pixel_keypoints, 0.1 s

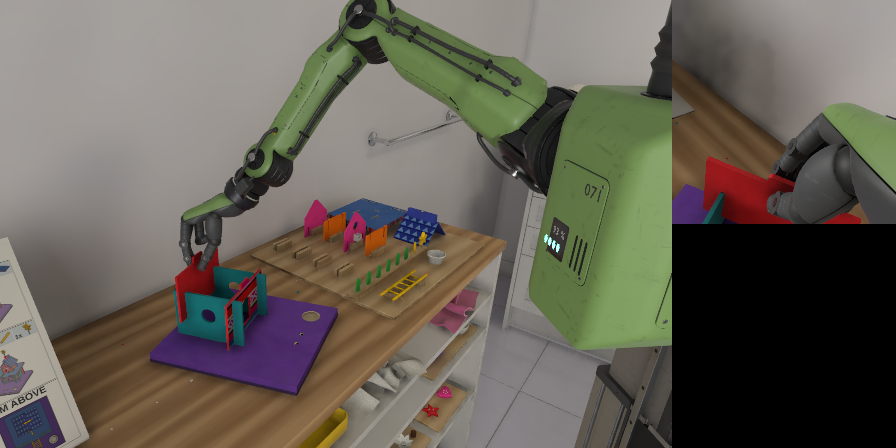R -250 70 886, -15 98 14, -95 -18 24, 0, tips 16 39 124, 24 53 125, 6 54 125, -10 43 56. Base. Camera 1439, 3 -92 -39

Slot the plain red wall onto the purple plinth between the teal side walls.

R371463503367562503357558503t502510497i499494498m500496498r500500500 B500500500
